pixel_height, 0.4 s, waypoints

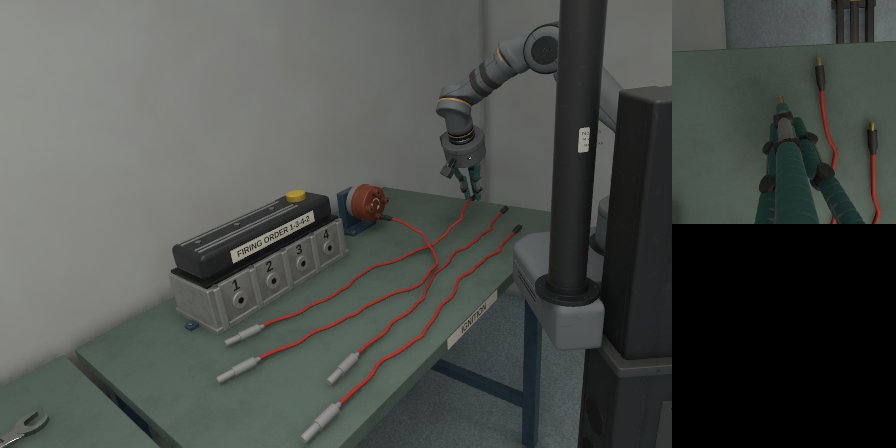R 315 473 1243, 22 90 37, 98 -21 -6, 16. Base. Camera 544, -5 38 92, 99 13 0

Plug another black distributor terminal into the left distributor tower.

R456186100495450502484 B500500500
